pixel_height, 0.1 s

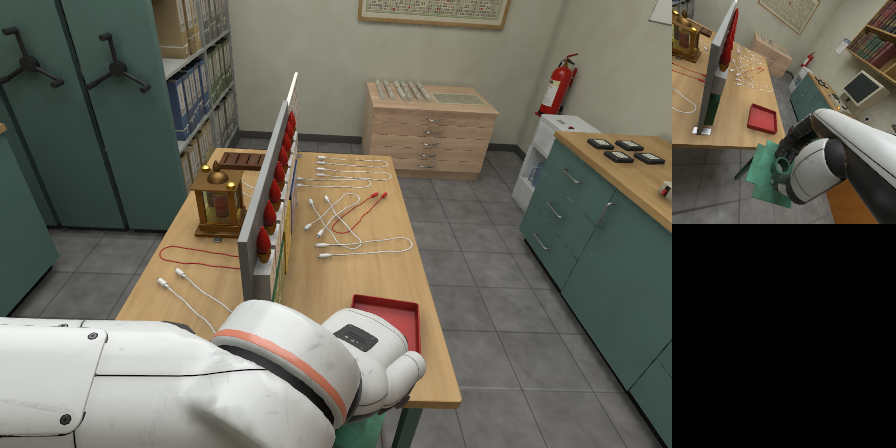R 29 450 264, 1 100 6, 53 -6 85, 24, tips 21 44 176, 33 89 178, 9 90 177, -14 61 79, -31 59 72. Base. Camera 753, 3 57 82, 100 -6 0

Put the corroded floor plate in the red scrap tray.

R338401304500500500485t502521494i498489497m499490496r499500500l501500501 B517456523
